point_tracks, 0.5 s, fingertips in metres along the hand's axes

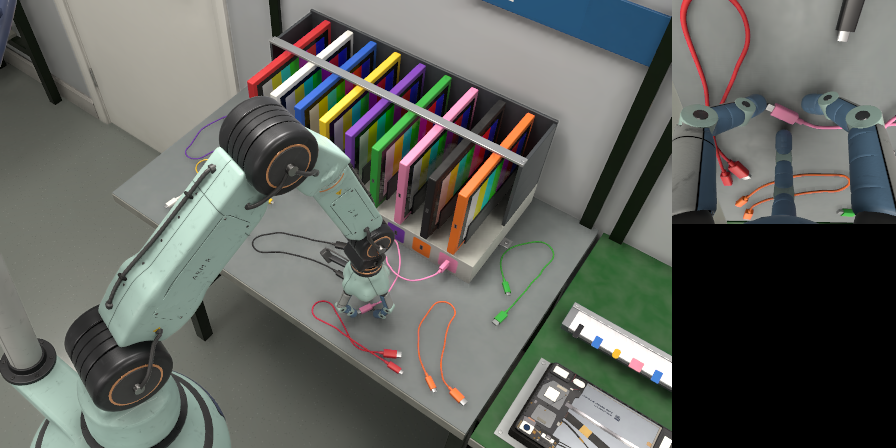R 60 167 1379, 2 61 79, 88 -38 27, 39, tips 0 -27 146, 24 14 147, -24 13 147. Base. Camera 1205, -1 -62 -79
0: (365.2, 272.7, 1.284)
1: (351.7, 310.9, 1.371)
2: (376.8, 299.1, 1.387)
3 thumb: (0.000, -0.027, 0.146)
4 index: (0.024, 0.014, 0.147)
5 middle: (-0.024, 0.013, 0.147)
base: (0.000, 0.000, 0.000)

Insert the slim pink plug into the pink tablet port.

0: (365.1, 272.9, 1.284)
1: (354.2, 309.9, 1.373)
2: (374.2, 300.4, 1.386)
3 thumb: (0.000, -0.022, 0.146)
4 index: (0.017, 0.010, 0.147)
5 middle: (-0.018, 0.010, 0.147)
